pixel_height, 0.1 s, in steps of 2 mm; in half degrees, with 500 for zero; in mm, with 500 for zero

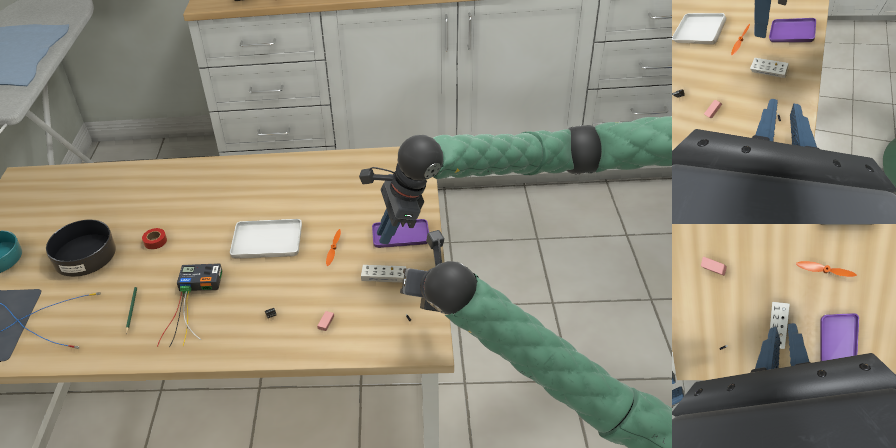R 3 1041 1195, -38 92 1, -17 -8 98, 14. L 67 1037 1036, -18 66 73, 96 29 -2, 20. Camera 1952, -6 64 76, 100 10 0

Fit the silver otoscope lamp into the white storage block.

R384233456500500500500 L421283458
